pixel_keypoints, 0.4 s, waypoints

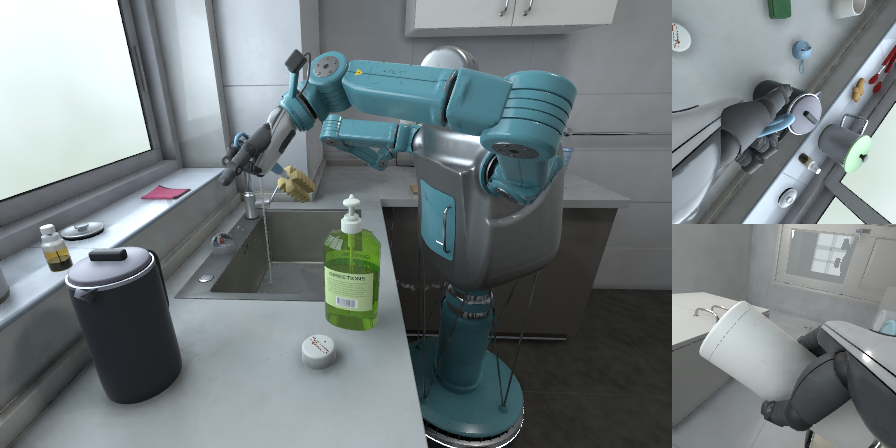R 313 -426 1463, 22 -85 49, 94 7 -32, 38, tips 14 21 123, 20 76 124, 4 74 124. L -196 -113 524, -100 2 -2, -2 -100 -7, 0, tips 65 -96 79, 23 -44 60, 5 -43 55. Base. Camera 695, -1 -92 -39

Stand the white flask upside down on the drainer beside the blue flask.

R567376495578355497587358491t505536488i500472493m500486495 L450388499372380500373399500t499500500i501497495m501495496 B500501500
